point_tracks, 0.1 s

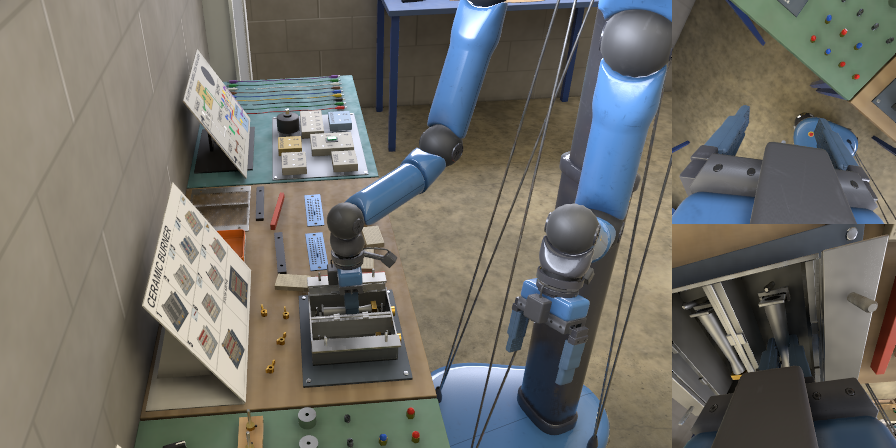R 35 187 1486, 7 87 49, -6 -49 87, 17. L 324 216 1083, -13 94 32, -54 -34 77, 94. Base. Camera 1841, -2 -83 -56
0: (347.5, 262.5, 1.426)
1: (351.6, 313.4, 1.470)
2: (350.2, 303.3, 1.501)
10: (555.3, 290.3, 1.045)
11: (511.6, 341.4, 1.127)
12: (566.5, 376.5, 1.039)
base: (0.000, 0.000, 0.000)

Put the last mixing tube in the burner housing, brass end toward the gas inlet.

0: (347.6, 264.1, 1.429)
1: (351.3, 312.6, 1.479)
2: (350.5, 307.1, 1.497)
10: (555.3, 290.2, 1.045)
11: (511.6, 341.3, 1.127)
12: (566.5, 376.5, 1.039)
